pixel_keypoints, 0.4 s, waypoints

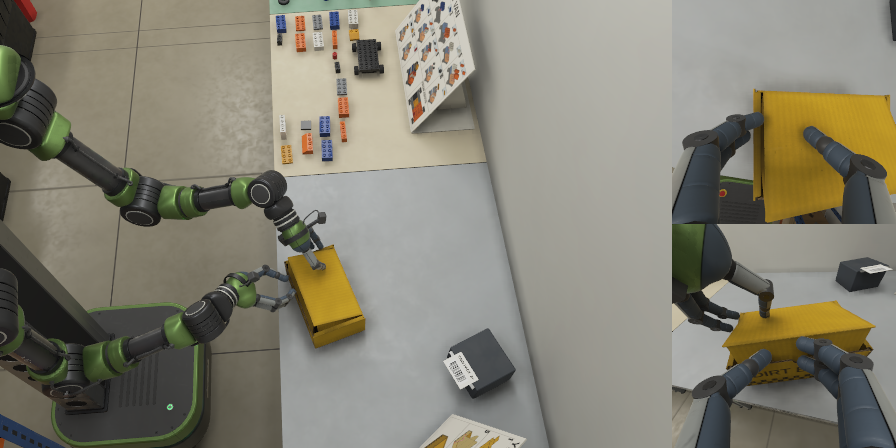R -124 153 1624, 85 -2 53, 31 83 -47, 27, tips 0 -22 146, 12 22 147, -12 22 147. L -45 81 1682, 43 50 75, 26 73 -64, 51, tips 0 30 145, 12 -30 147, -12 -45 148. Base. Camera 2419, -3 -49 -87

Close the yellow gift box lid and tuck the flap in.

R409647468453628468458650470t500500500i500499499m500500500 L464529491481556513479539493t500477492i500518495m500529494 B500500500
